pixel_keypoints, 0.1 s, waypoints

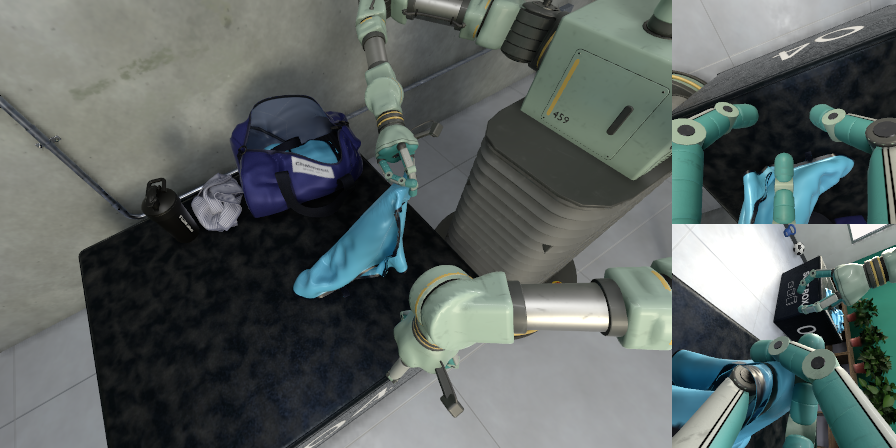R 147 -63 670, 16 96 -23, -84 1 -55, 28, tips 0 16 137, 0 -21 137, 29 4 128. L 136 232 562, 1 58 82, -75 55 -37, 50, tips 0 33 147, 29 -17 147, -29 -16 147. Camera 834, -9 -54 -83

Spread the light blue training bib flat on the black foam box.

R552369543572444561553442543t500510490i470503478m499480491 L592664500561717498589672501t500500500i500500500m500500500
